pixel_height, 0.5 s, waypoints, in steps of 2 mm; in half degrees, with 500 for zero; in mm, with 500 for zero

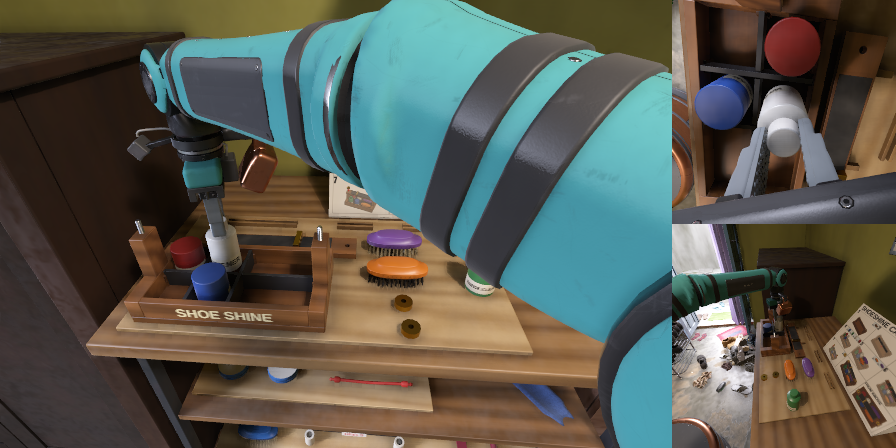R -197 311 472, 0 100 0, -27 0 96, 27. Camera 1245, -1 55 83, 100 1 0

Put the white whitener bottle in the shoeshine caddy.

R220232457500500500474
